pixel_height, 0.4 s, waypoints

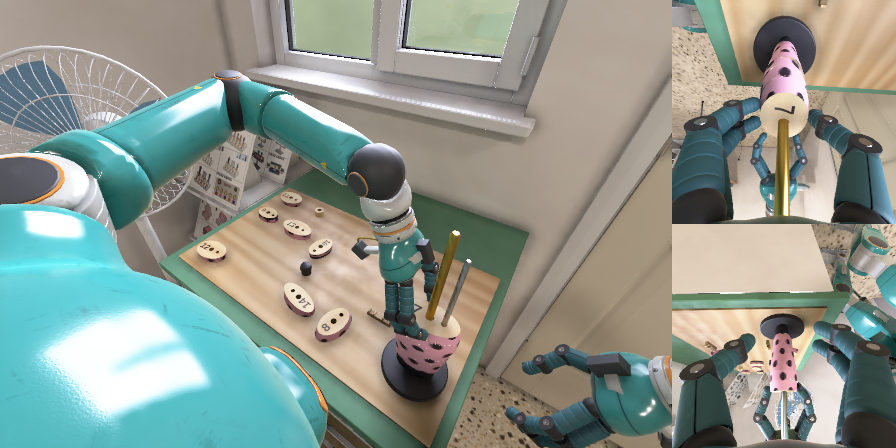R 261 442 177, -46 83 31, -56 0 -83, 64, tips 0 -41 145, 12 40 147, -12 40 147. L 131 397 275, 35 90 -24, 58 -1 81, 51, tips 0 34 146, 12 -33 147, -12 -34 146. Base. Camera 564, -1 63 78, 100 1 0

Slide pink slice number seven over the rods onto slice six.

R528392122500500500501m500500500 L422313164500500500514t500508500i500492500m500493500 B500500500
